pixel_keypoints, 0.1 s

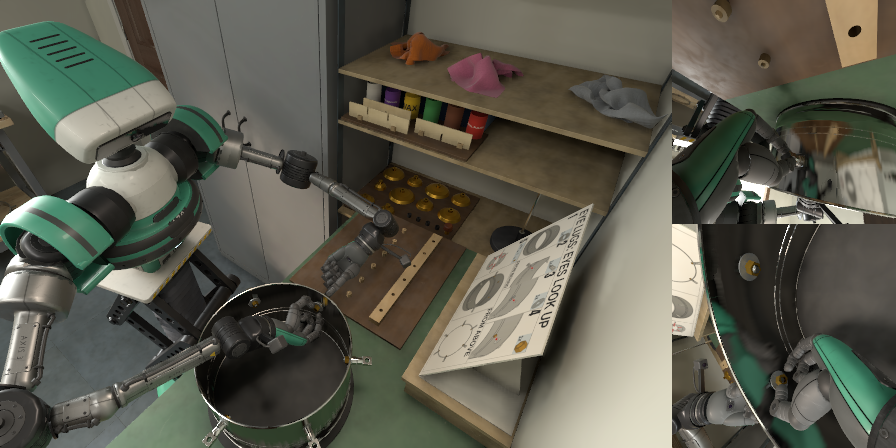R -44 193 856, 54 -56 62, 38 83 41, 10, tips 17 29 106, 18 65 107, 6 43 74, -10 40 66, -21 39 60. L -18 164 880, -55 56 -61, 44 -42 -79, 0, tips 17 -39 124, 17 -53 125, 6 -45 63, -10 -43 56, -22 -42 51. Base. Camera 833, 0 -73 -68

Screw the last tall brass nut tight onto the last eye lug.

R448681499479614495482630504t500500500i500500500m500500499r500500500l500501499 L517554500493599500490602500t501487495i502513496m500500500r500500500l500500500 B500500500
